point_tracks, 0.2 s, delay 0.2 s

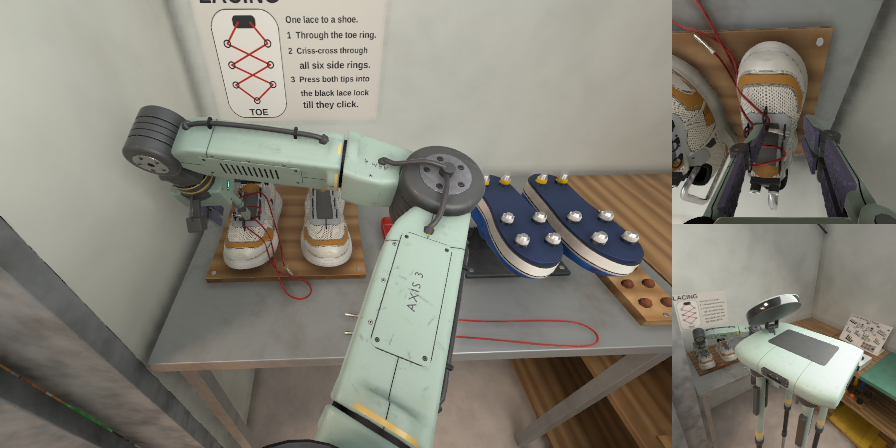R -220 -22 625, 5 35 93, -100 4 4, 48. Base. Head -17 41. Camera 516, 0 -75 -66
0: (203.1, 185.6, 0.513)
1: (245.8, 211.8, 0.623)
2: (214.1, 213.3, 0.626)
base: (0.000, 0.000, 0.000)
head: (-0.299, 0.722)

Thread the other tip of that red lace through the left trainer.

0: (199.4, 187.8, 0.521)
1: (243.6, 212.8, 0.631)
2: (212.6, 214.8, 0.635)
